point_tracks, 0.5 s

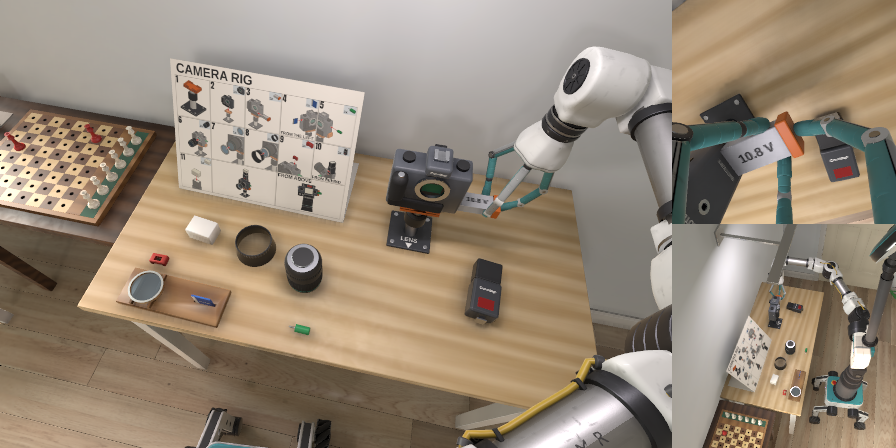R 313 -39 753, -16 53 83, 35 82 -45, 30, tips 0 -23 198, 14 9 197, -21 13 198. Base. Camera 767, 2 -53 -85
0: (526.5, 164.0, 0.653)
1: (484.9, 193.8, 0.765)
2: (498.4, 213.7, 0.742)
3: (0.000, -0.023, 0.198)
4: (0.014, 0.009, 0.197)
5: (-0.021, 0.013, 0.198)
base: (0.000, 0.000, 0.000)

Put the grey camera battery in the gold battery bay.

0: (521.9, 163.3, 0.654)
1: (481.1, 193.4, 0.765)
2: (494.2, 212.8, 0.743)
3: (-0.001, 0.013, 0.183)
4: (-0.013, -0.004, 0.186)
5: (0.023, -0.026, 0.168)
